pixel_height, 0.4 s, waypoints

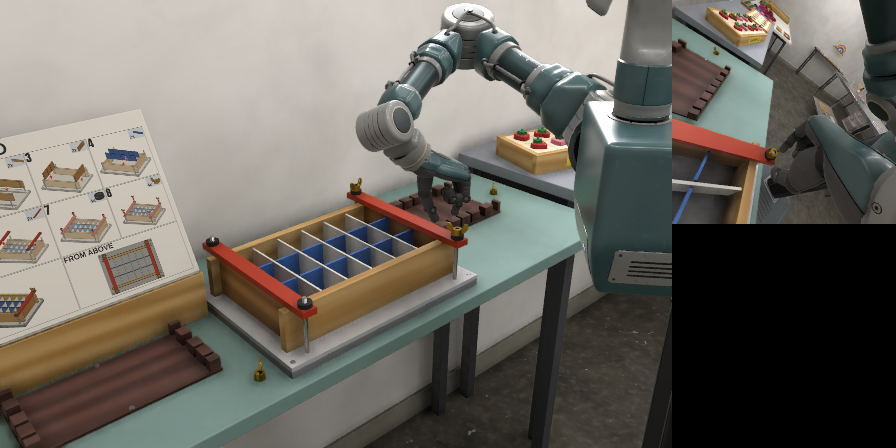R 179 515 1112, 11 99 4, 92 -12 38, 14, tips 15 27 125, 15 67 126, 7 44 75, -10 40 66, -22 39 60. Base. Camera 660, -1 43 90, 100 3 0

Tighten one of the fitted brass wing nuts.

R458213135495495511501t500500500i499501500m500500500r500500500l500500500 B500500500
